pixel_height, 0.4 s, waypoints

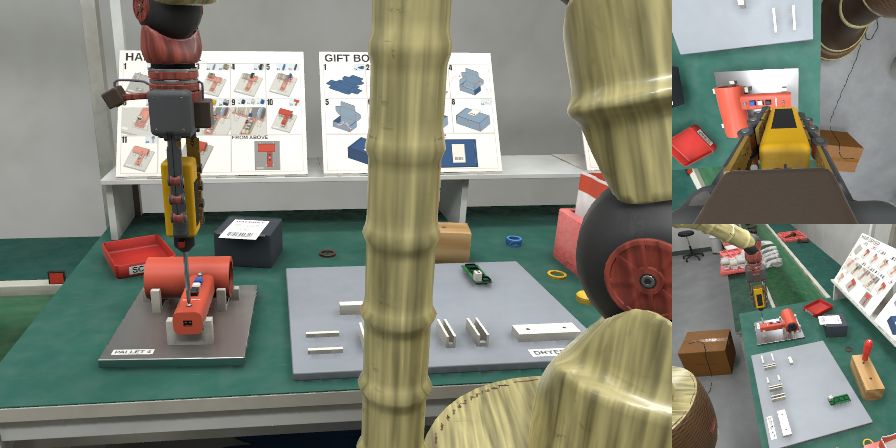R -212 258 797, 0 100 0, 5 0 -100, 41. Base. Camera 475, 0 32 95, 100 -1 0

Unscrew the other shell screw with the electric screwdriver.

R183214218500500500490 B500500500
